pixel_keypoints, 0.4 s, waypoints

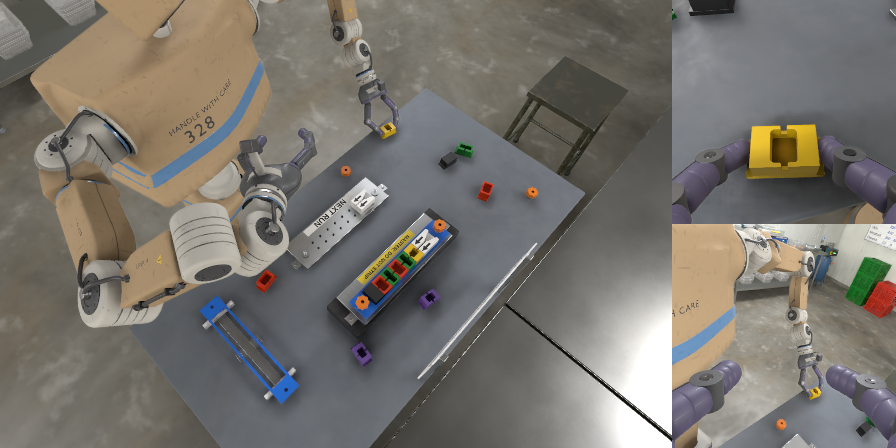R -90 -142 722, 6 -71 70, 97 -12 -20, 55, tips 0 -36 146, 0 35 147. L 159 -301 1352, 42 87 26, -83 48 -27, 39, tips 0 28 146, 0 -27 147. Base. Camera 1062, 0 -48 -88

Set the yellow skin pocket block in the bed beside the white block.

R433442500423377501468366499t500499500i500501500 L535295484544355485555348481t500467485i500546474 B500500500
